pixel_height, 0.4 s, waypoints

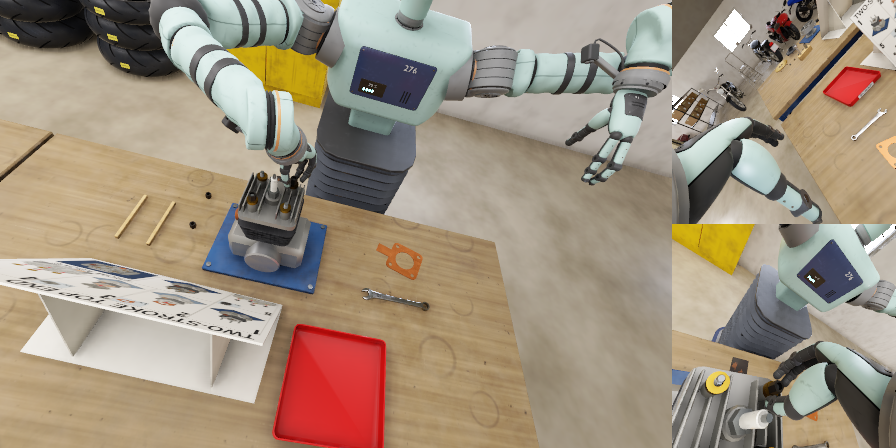R 7 438 420, -4 100 -4, 66 6 75, 22, tips 13 22 105, 20 57 106, 6 57 105. L 501 268 408, 0 100 0, 15 0 99, 81, tips 13 10 103, 18 -89 104, 3 -90 105. Base. Camera 665, 17 79 59, 98 -20 0

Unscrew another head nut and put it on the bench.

R293178227500602496500t500500500i500500500m500500500 L579157397 B500500500
